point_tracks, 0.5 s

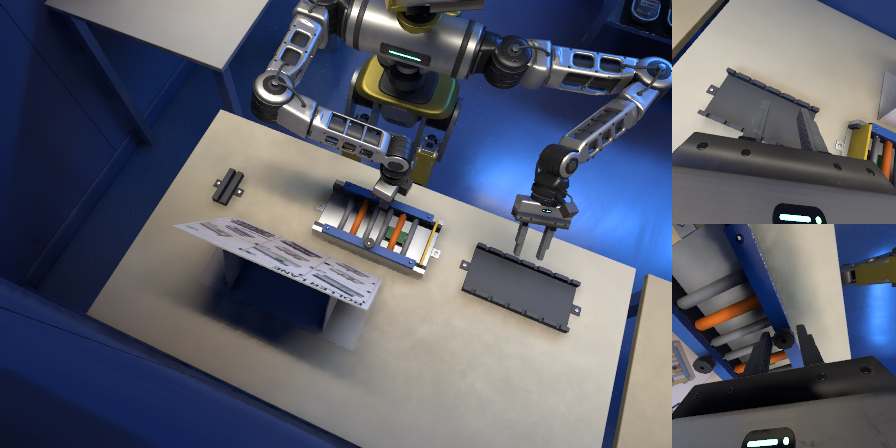R 133 -66 1188, 0 40 92, 54 -77 34, 35. L 429 62 1042, -14 92 37, -98 -18 7, 39. Base. Camera 1979, 1 -40 -92
0: (393.0, 173.3, 1.078)
1: (382.1, 205.2, 1.179)
2: (393.0, 188.7, 1.197)
10: (544.5, 200.4, 0.998)
11: (514.6, 248.5, 1.045)
12: (541.6, 253.3, 1.040)
base: (0.000, 0.000, 0.000)

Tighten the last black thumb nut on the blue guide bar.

0: (393.3, 173.6, 1.077)
1: (385.5, 199.8, 1.185)
2: (389.8, 194.0, 1.191)
10: (544.3, 200.5, 0.998)
11: (514.5, 248.7, 1.045)
12: (541.5, 253.5, 1.041)
